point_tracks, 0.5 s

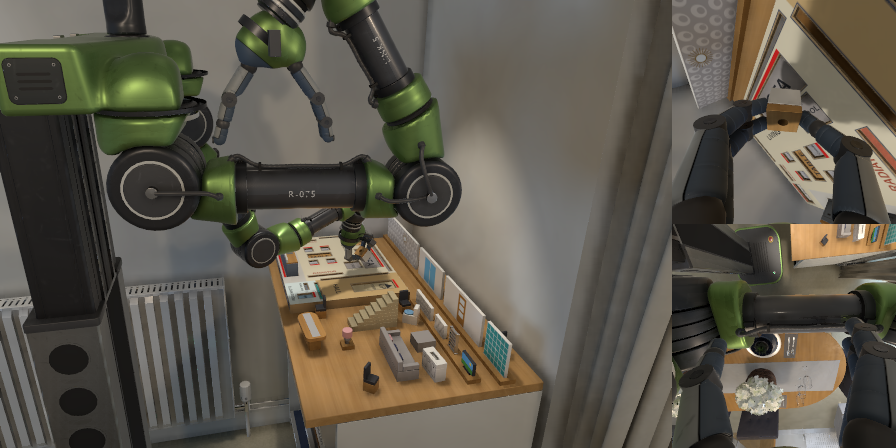R -85 -127 699, -1 93 37, 97 -8 21, 126, tips 0 -75 146, 12 74 147, -12 74 147. L 81 90 1647, 27 51 82, -60 75 -26, 29, tips 0 23 145, 12 -23 147, -12 -23 147. Base. Camera 1636, 1 -93 -37
0: (270.0, 38.4, 0.654)
1: (219.3, 132.8, 0.684)
2: (325.1, 128.9, 0.715)
3: (0.000, -0.075, 0.146)
4: (0.012, 0.074, 0.147)
5: (-0.012, 0.074, 0.147)
10: (350.8, 232.5, 1.549)
11: (355.5, 256.4, 1.640)
12: (364.3, 244.8, 1.653)
13: (0.000, 0.023, 0.145)
14: (0.012, -0.023, 0.147)
15: (-0.012, -0.023, 0.147)
base: (0.000, 0.000, 0.000)

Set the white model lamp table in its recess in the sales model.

0: (270.6, 38.5, 0.655)
1: (220.0, 132.8, 0.684)
2: (325.6, 128.9, 0.715)
10: (359.0, 215.5, 1.635)
11: (354.6, 241.6, 1.718)
12: (364.8, 241.5, 1.716)
13: (0.000, 0.010, 0.141)
14: (0.012, -0.013, 0.144)
15: (-0.012, -0.012, 0.144)
